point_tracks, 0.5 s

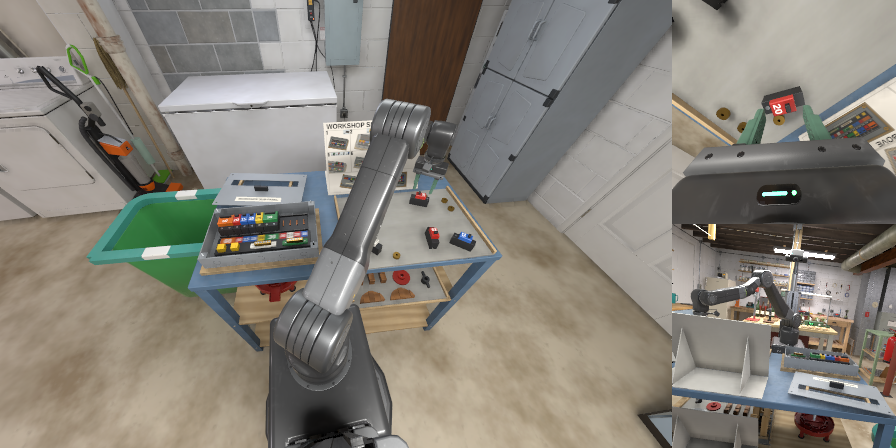R 352 -145 905, 0 67 74, -88 -34 32, 54. Camera 667, 0 -67 -74
0: (431.6, 161.1, 0.816)
1: (431.5, 189.9, 0.893)
2: (413.1, 184.6, 0.917)

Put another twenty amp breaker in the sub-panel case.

0: (429.6, 167.5, 0.838)
1: (429.9, 194.1, 0.919)
2: (411.5, 190.7, 0.934)
